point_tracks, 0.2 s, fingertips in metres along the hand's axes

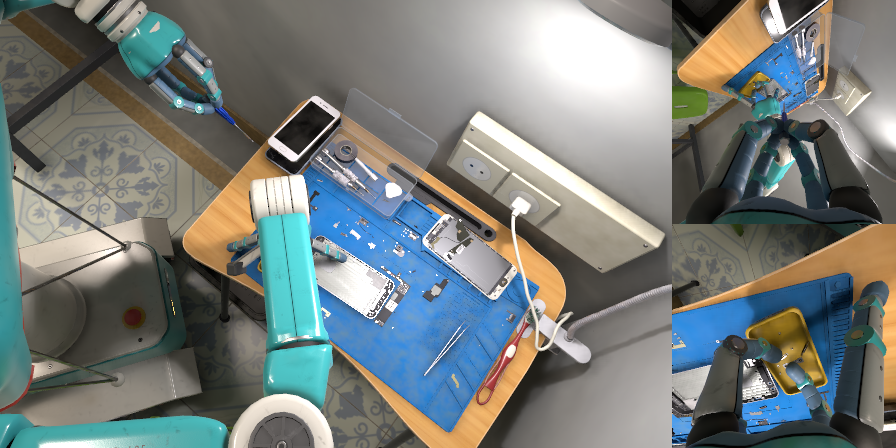R -82 51 806, -5 36 93, 8 -93 37, 11, tips 0 -12 111, 92 0 112, 0 12 111, -93 0 112. L -172 -167 652, 60 57 56, 42 -82 39, 4, tips 0 8 123, 8 0 123, 0 -9 123, -10 0 123. Base. Camera 785, 5 -36 -93
0: (282.6, 228.3, 0.695)
1: (284.9, 262.2, 0.801)
2: (287.1, 244.8, 0.812)
3 thumb: (0.000, -0.012, 0.111)
4 index: (0.092, 0.000, 0.112)
5 middle: (0.000, 0.012, 0.111)
6 ring: (-0.093, 0.000, 0.112)
10: (135.5, 29.7, 0.585)
11: (213.4, 93.8, 0.656)
12: (204.3, 106.4, 0.647)
13 thumb: (0.000, 0.008, 0.123)
14 index: (0.008, 0.000, 0.123)
15 middle: (0.000, -0.009, 0.123)
16 ring: (-0.010, 0.000, 0.123)
base: (0.000, 0.000, 0.000)

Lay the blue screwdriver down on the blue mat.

0: (282.0, 224.4, 0.679)
1: (284.4, 259.5, 0.785)
2: (286.7, 241.6, 0.796)
4 index: (0.095, 0.000, 0.110)
6 ring: (-0.095, 0.000, 0.109)
10: (135.4, 29.6, 0.584)
11: (212.6, 94.8, 0.656)
12: (205.0, 105.3, 0.648)
13 thumb: (0.000, 0.001, 0.118)
14 index: (-0.004, -0.003, 0.116)
15 middle: (0.001, 0.004, 0.116)
16 ring: (0.003, -0.003, 0.116)
